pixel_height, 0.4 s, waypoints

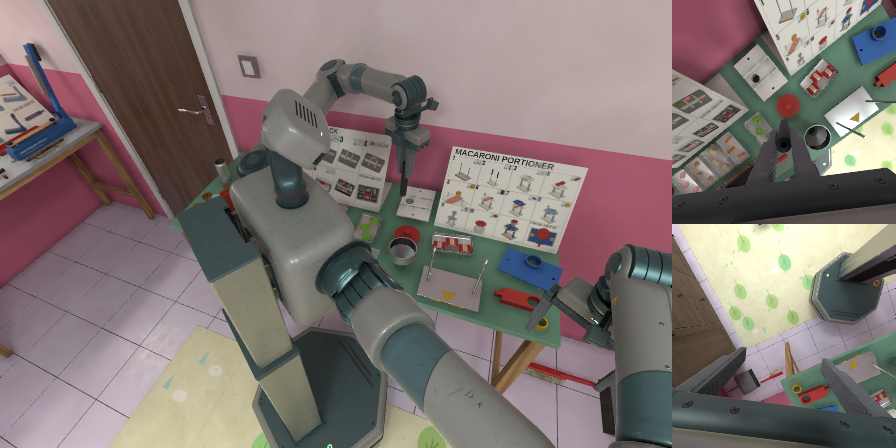R 392 670 267, 0 100 0, -56 0 83, 128. L 169 670 843, 5 100 4, 61 1 -79, 20. Base. Camera 987, -5 73 69, 100 7 0

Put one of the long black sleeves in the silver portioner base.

R564352317500500500500 L451199314499499499480 B500500500
